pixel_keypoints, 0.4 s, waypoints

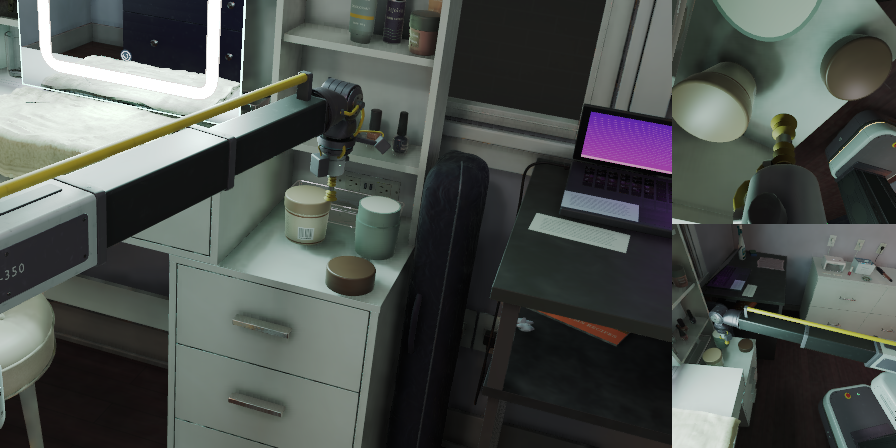R -11 -47 1669, -9 89 44, 51 42 -75, 40. Camera 811, 9 -90 -44

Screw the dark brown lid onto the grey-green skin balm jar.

R516388473493475463526485484
